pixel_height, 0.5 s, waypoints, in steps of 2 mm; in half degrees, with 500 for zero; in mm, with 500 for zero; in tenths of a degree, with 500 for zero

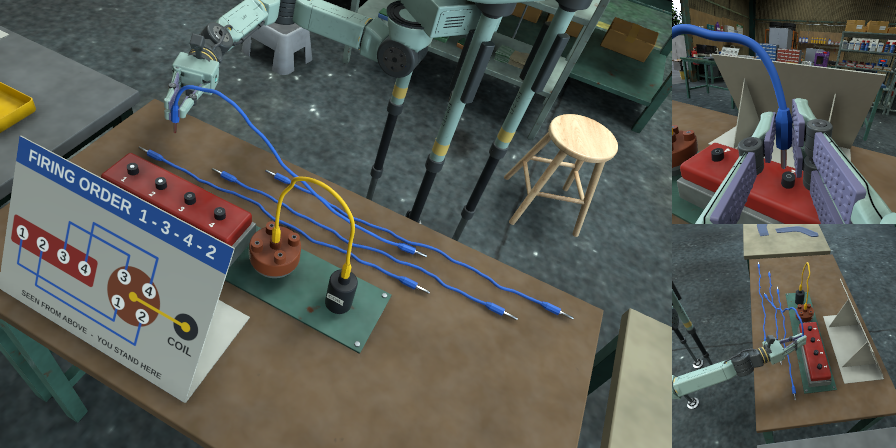R -225 655 819, -13 -2 -99, -99 -9 13, 14. Base. Camera 1742, 10 76 64, 99 -13 0

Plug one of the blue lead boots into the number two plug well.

R163144520500548487486 B500500500
